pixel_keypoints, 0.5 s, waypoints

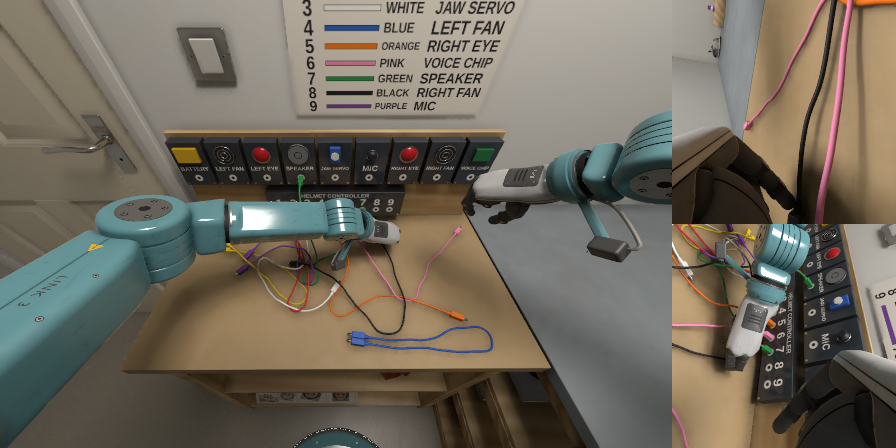R 271 -17 432, 24 39 89, -82 -41 40, 12, tips 15 28 124, 16 66 125, 6 43 74. L 112 38 627, 2 14 99, -100 -2 2, 11, tips 15 -28 125, 15 -66 126, 6 -43 74. Base. Head 0 46. Camera 494, 0 -70 -72

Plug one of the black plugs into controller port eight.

R672430501652489503638480498t500500500i500500500m500500500 L550515506536521504544521505t500500500i499500500m500501499 B500500500 E501500
